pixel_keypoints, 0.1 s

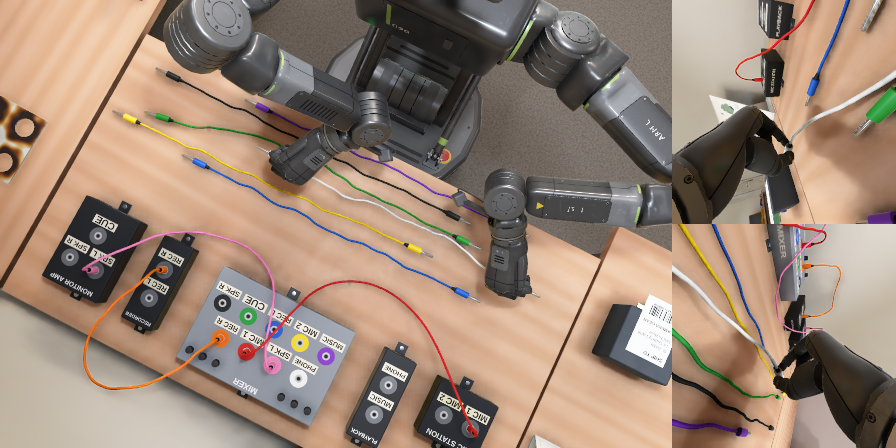R -109 -126 1093, -64 -25 73, -47 88 -12, 1, tips 15 34 124, 16 57 126, 6 44 65, -10 41 58, -21 40 52. L 348 117 1090, 62 40 67, 45 -88 12, 1, tips 15 -36 124, 16 -58 125, 6 -44 66, -10 -40 58, -21 -40 52. Base. Camera 1150, 1 -11 -99

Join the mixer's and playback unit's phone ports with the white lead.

R479430423446413439442423439t501505499i501495499m500500500r500501501l500500501 L651576432675600448671611448t500495499i501505498m500500499r500498500l500499499 B500500500
